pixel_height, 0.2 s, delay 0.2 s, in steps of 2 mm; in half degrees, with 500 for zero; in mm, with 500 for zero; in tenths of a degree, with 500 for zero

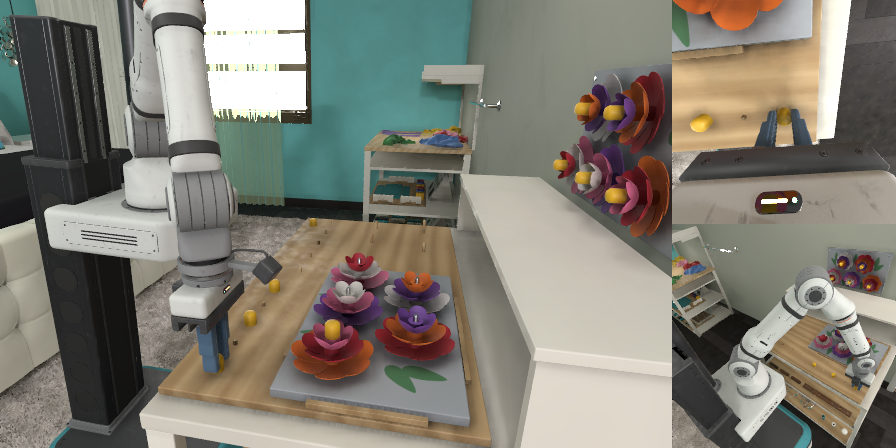R -164 355 481, 0 100 0, -20 0 -98, 19. Base. Camera 1148, 0 32 95, 100 -1 0

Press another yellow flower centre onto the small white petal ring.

R214317426500500500490
